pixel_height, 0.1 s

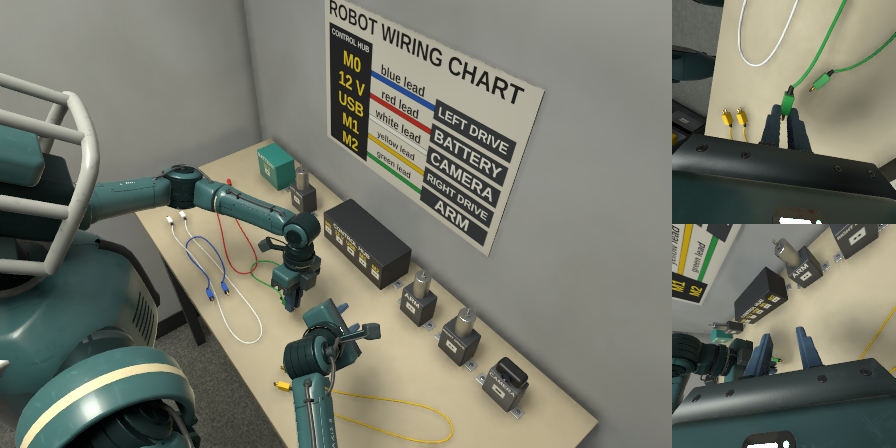R 20 753 511, 31 59 75, 49 57 -66, 34. L -103 871 632, -15 97 -18, 62 23 75, 11. Base. Camera 954, 0 70 72, 100 0 0

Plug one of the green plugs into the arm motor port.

R346318199500500500500 L301304086485466510490
